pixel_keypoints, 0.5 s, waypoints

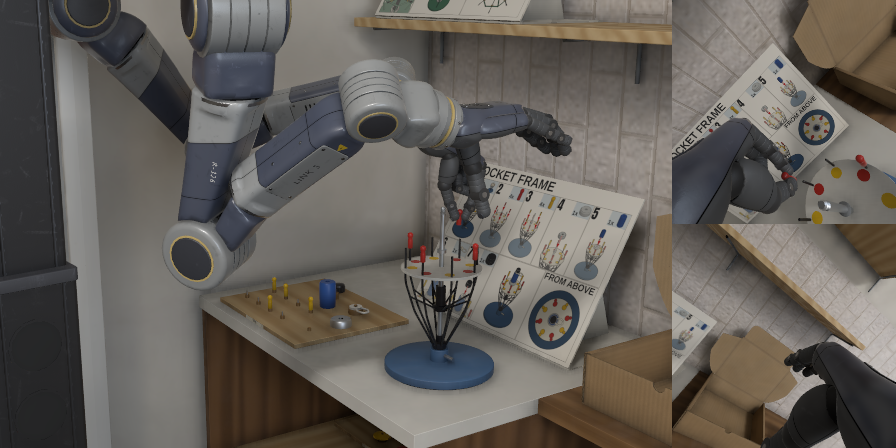R 217 -57 1146, 50 73 47, 72 -65 24, 96, tips 15 -12 123, 21 106 124, 4 106 125, -13 107 122, -28 104 102. L 199 -19 1523, 0 97 24, -94 8 -34, 0, tips 15 -37 124, 16 -55 126, 6 -45 63, -10 -43 56, -22 -42 51. Base. Camera 597, 0 -97 -24

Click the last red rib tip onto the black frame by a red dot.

R633311500644473500708382500 L625385502617496502628493502t502487496i502513495m500500500r500500500l500500500 B500500500
